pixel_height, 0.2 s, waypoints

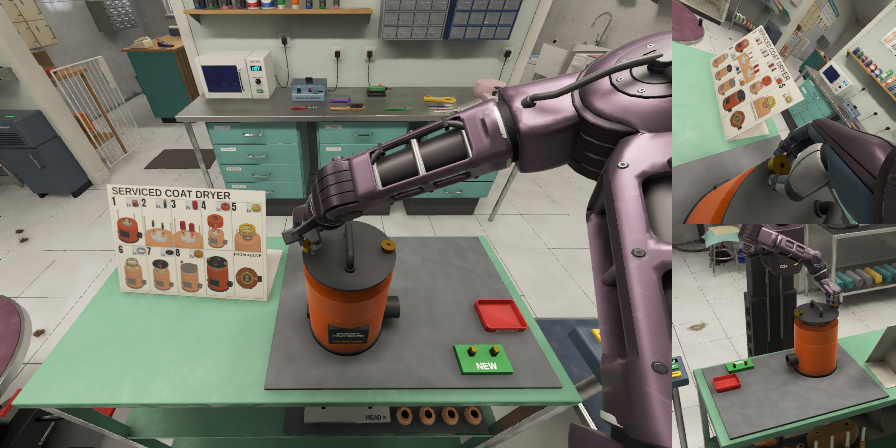R -50 368 355, 1 100 0, -53 0 85, 19, tips 12 23 104, 21 55 105, 4 54 105, -8 34 50, -17 33 46. Base. Camera 652, 0 66 75, 100 0 0

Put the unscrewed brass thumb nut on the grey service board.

R309243286499427501485t501516495i498489497m501492497r500501497l500501498 B500500500
